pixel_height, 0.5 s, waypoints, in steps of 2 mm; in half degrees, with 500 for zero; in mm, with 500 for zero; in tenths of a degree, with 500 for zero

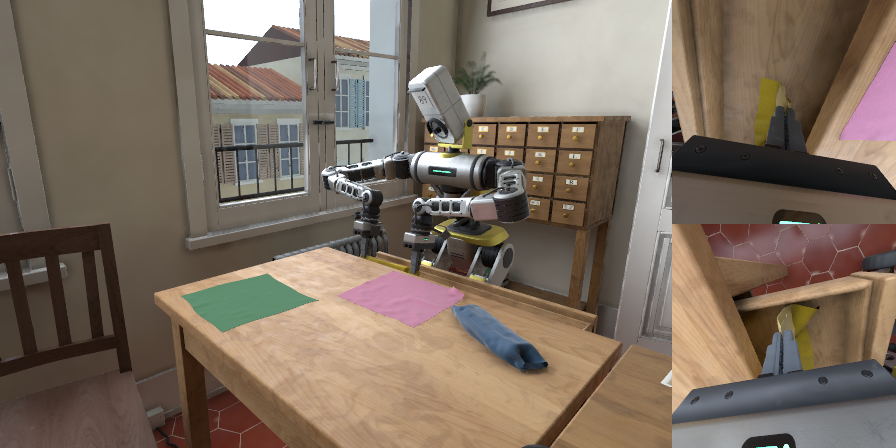R 102 481 1470, -13 98 -12, 72 18 67, 2. L 256 481 1301, -14 98 -12, -72 -18 -67, 2. Base. Camera 1210, 0 24 97, 100 1 0

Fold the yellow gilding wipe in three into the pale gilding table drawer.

R357266345486500516501 L407283345487500515498 B500500500
